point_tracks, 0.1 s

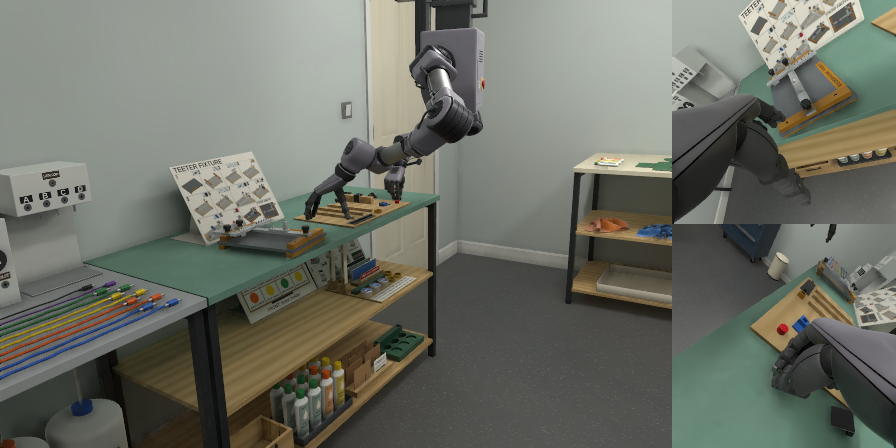R 275 -117 2430, 5 96 26, -49 25 -83, 8, tips 15 33 125, 21 58 125, 5 54 126, -11 40 66, -27 38 60. L -20 -27 1686, 4 97 26, 94 5 -33, 96, tips 15 12 123, 26 -105 124, 5 -106 125, -16 -106 122, -40 -102 103. Base. Camera 541, -4 -97 -26
0: (396.4, 169.9, 2.398)
1: (398.2, 196.0, 2.441)
2: (395.7, 197.3, 2.418)
3: (0.015, 0.033, 0.125)
4: (0.021, 0.058, 0.125)
5: (0.005, 0.054, 0.126)
6: (-0.011, 0.040, 0.066)
7: (-0.027, 0.038, 0.060)
10: (326.6, 175.7, 1.655)
11: (346.4, 215.0, 1.667)
12: (310.9, 213.5, 1.705)
13: (0.015, 0.012, 0.123)
14: (0.026, -0.105, 0.124)
15: (0.005, -0.106, 0.125)
16: (-0.016, -0.106, 0.122)
17: (-0.040, -0.102, 0.103)
base: (0.000, 0.000, 0.000)

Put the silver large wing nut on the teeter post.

0: (396.5, 170.2, 2.398)
1: (397.9, 196.6, 2.437)
2: (396.1, 197.5, 2.421)
3: (0.016, 0.045, 0.122)
4: (0.021, 0.053, 0.125)
5: (0.005, 0.052, 0.124)
6: (-0.011, 0.040, 0.064)
7: (-0.027, 0.038, 0.058)
10: (326.6, 175.6, 1.654)
11: (346.3, 214.9, 1.666)
12: (310.9, 213.4, 1.704)
